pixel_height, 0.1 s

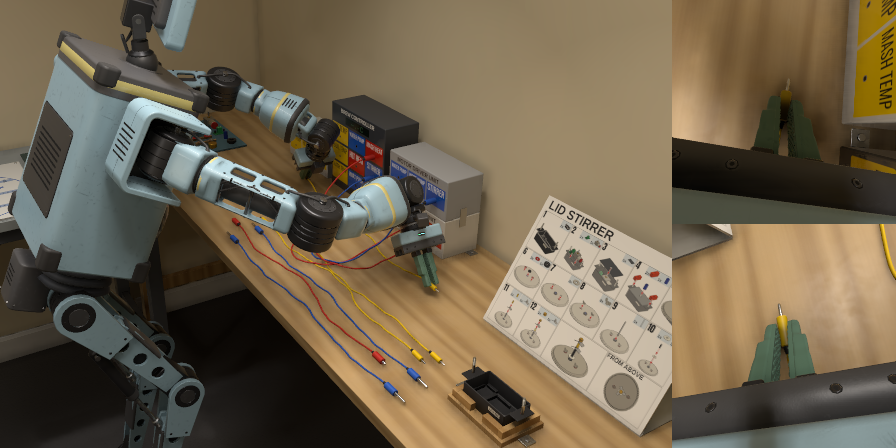R 219 935 1500, 29 80 -53, -89 1 -46, 9. L -85 937 2096, -27 80 54, 90 0 44, 9. Base. Camera 970, 0 47 88, 100 0 0

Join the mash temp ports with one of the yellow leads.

R425265074502494501491 L299167059498506499491 B500500500
